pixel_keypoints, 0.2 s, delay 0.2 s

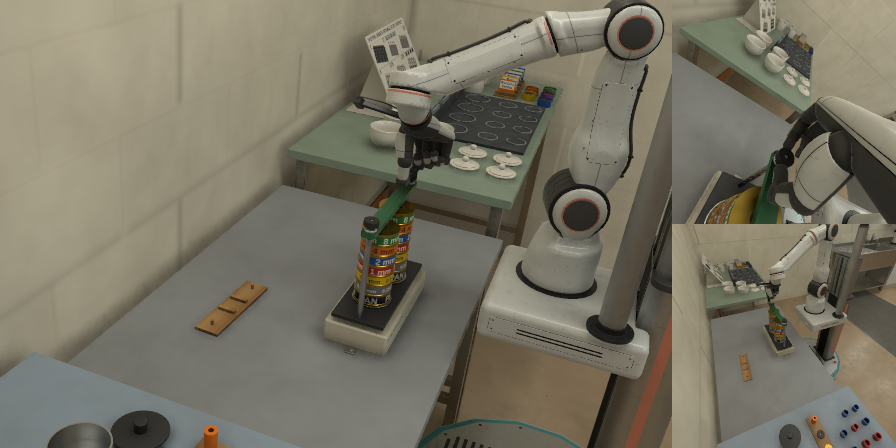R 169 -99 1707, -6 87 50, 45 -42 79, 14, tips 24 40 154, 25 91 156, 9 62 105, -14 57 93, -30 55 84. Base. Camera 1688, 9 -89 -45

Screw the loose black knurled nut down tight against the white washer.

R579360500571436503576431496t501517494i503484492m500500491r500500493l501501493 B500500500
